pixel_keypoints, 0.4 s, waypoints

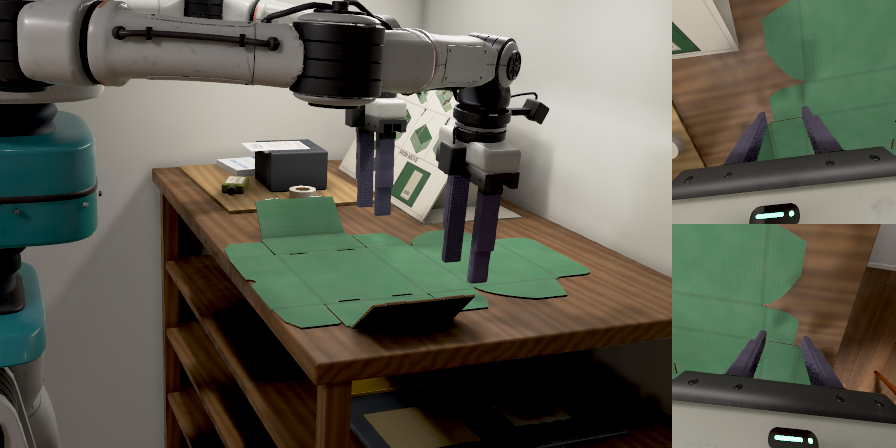R 165 49 1202, -6 94 33, 35 33 -88, 60. L 59 -32 1473, -2 98 21, 35 20 -91, 60. Base. Camera 430, 3 -96 -27

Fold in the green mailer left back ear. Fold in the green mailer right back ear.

R636440503611555503640591503 L537369502546490502527476502 B500500500
